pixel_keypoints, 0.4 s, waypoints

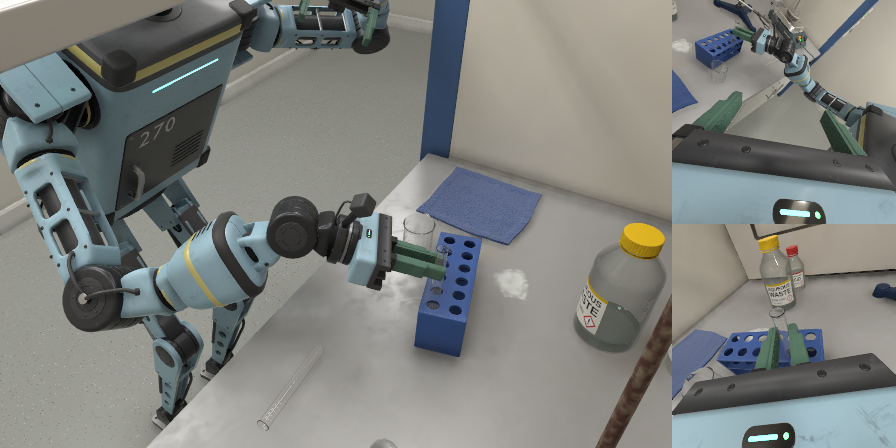R 141 60 815, 96 27 10, -9 62 -78, 15. L -1 -349 1014, -17 89 -43, -94 -28 -21, 110. Camera 672, -1 -79 -62

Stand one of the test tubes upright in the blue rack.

R517530502596542514598585490
